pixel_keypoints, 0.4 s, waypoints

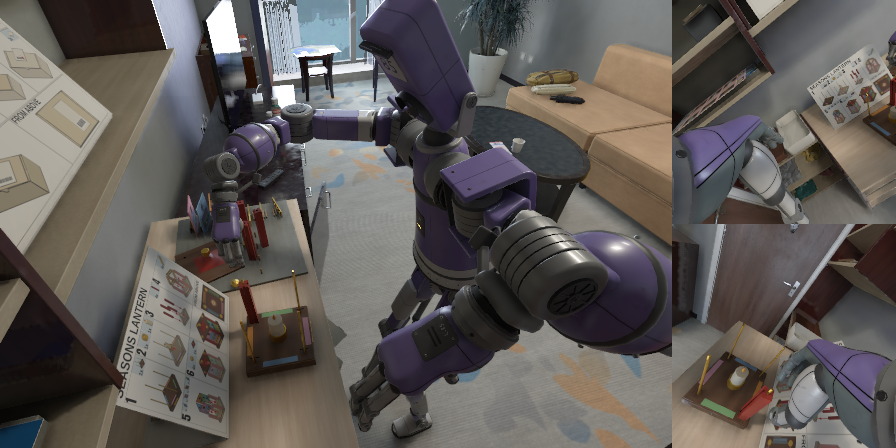R -247 80 915, 5 79 61, 9 60 -79, 38, tips 15 20 124, 24 73 125, 6 74 125, -10 40 66. L 85 197 433, 4 77 63, 97 -17 15, 96, tips 15 12 123, 21 -106 124, 4 -106 125, -13 -107 122. Base. Camera 893, -4 -77 -63

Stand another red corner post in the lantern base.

R397435587412480581400501583t500500500i500501500m500501500r500500500 L579654500613725500523759500
